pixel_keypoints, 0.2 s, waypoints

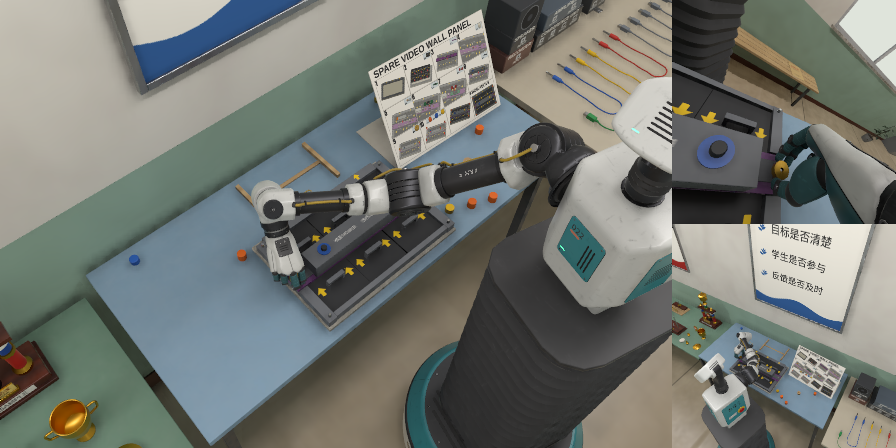R -102 128 1504, 1 57 82, 35 77 -53, 21, tips 14 28 125, 24 64 126, 7 64 126, -10 41 66, -21 40 59. Base. Camera 1367, -1 -57 -82

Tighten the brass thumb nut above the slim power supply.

R454537501457570498458582504t502518494i499493497m499491496r500500497l500500498 B500500500
